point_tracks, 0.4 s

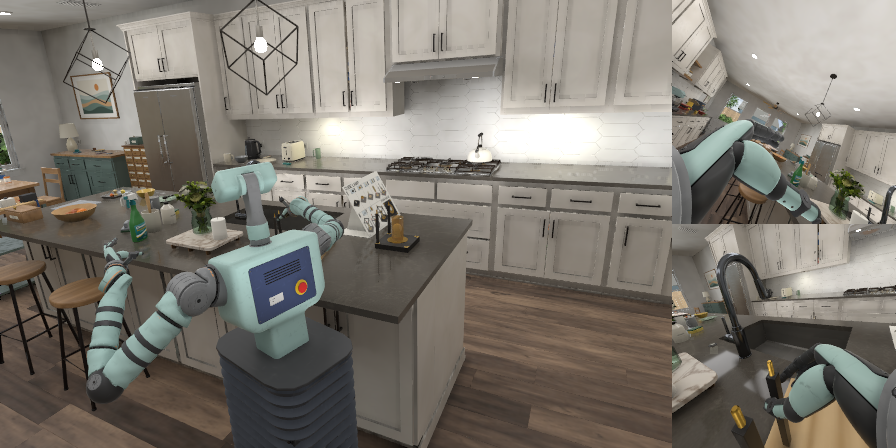R -281 -28 2182, -72 56 40, 26 -32 91, 15, tips 13 20 104, 13 58 105, 6 36 62. L -690 77 1437, 20 -26 94, 91 41 -8, 81, tips 13 10 103, 18 -89 104, 3 -89 105. Base. Camera 786, -6 -95 -31
0: (295.6, 203.7, 2.134)
1: (277.9, 218.5, 2.167)
2: (280.5, 216.4, 2.198)
3: (0.013, 0.020, 0.104)
4: (0.013, 0.058, 0.105)
5: (0.006, 0.036, 0.062)
10: (100.6, 258.5, 1.323)
11: (139.7, 252.5, 1.432)
12: (113.4, 239.9, 1.441)
13: (0.013, 0.010, 0.103)
14: (0.018, -0.089, 0.104)
15: (0.003, -0.089, 0.105)
base: (0.000, 0.000, 0.000)

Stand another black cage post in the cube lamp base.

0: (295.5, 203.7, 2.135)
1: (278.2, 218.3, 2.172)
2: (280.1, 216.8, 2.194)
3: (0.013, 0.025, 0.104)
4: (0.013, 0.049, 0.106)
10: (100.5, 258.5, 1.324)
11: (139.6, 252.6, 1.433)
12: (113.3, 239.9, 1.441)
